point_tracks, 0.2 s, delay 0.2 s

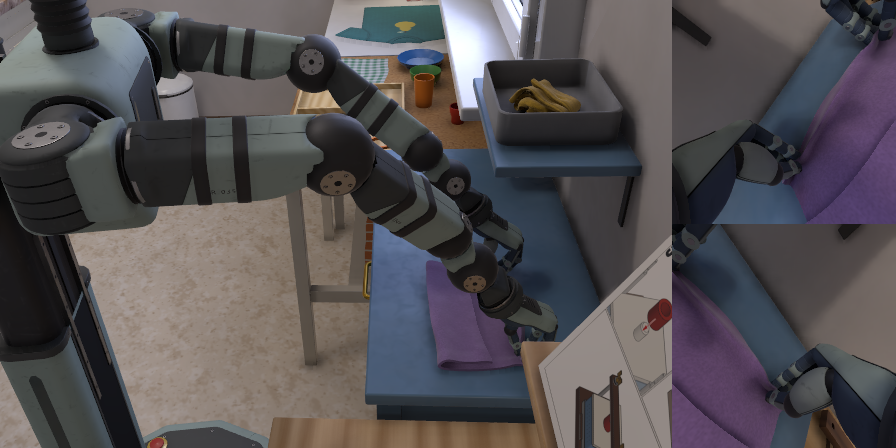R 296 191 1015, 7 83 55, 100 -8 0, 1, tips 11 25 104, 15 40 105, 3 38 105, -11 38 102. L 292 84 1170, 6 82 57, -98 -5 17, 0, tips 14 -31 105, 22 -41 105, 3 -41 105, -10 -38 102. Base. Camera 1537, -6 -83 -56
0: (534.7, 286.5, 0.948)
1: (520.3, 347.6, 1.015)
2: (534.0, 346.5, 1.015)
3: (0.011, 0.025, 0.104)
4: (0.015, 0.040, 0.105)
5: (0.003, 0.038, 0.105)
6: (-0.011, 0.038, 0.102)
10: (505.7, 214.3, 1.103)
11: (493.7, 270.1, 1.172)
12: (505.3, 270.8, 1.169)
13: (0.014, -0.031, 0.105)
14: (0.022, -0.041, 0.105)
15: (0.003, -0.041, 0.105)
16: (-0.010, -0.038, 0.102)
base: (0.000, 0.000, 0.000)

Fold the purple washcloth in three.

0: (528.4, 278.4, 0.937)
1: (514.7, 340.8, 1.004)
2: (527.8, 339.8, 1.003)
3: (0.014, 0.043, 0.098)
4: (0.016, 0.029, 0.100)
5: (0.004, 0.034, 0.102)
6: (-0.011, 0.039, 0.102)
10: (498.8, 206.2, 1.094)
11: (486.9, 262.9, 1.163)
12: (498.5, 263.7, 1.160)
13: (0.014, -0.051, 0.097)
14: (0.017, -0.030, 0.100)
15: (0.003, -0.037, 0.102)
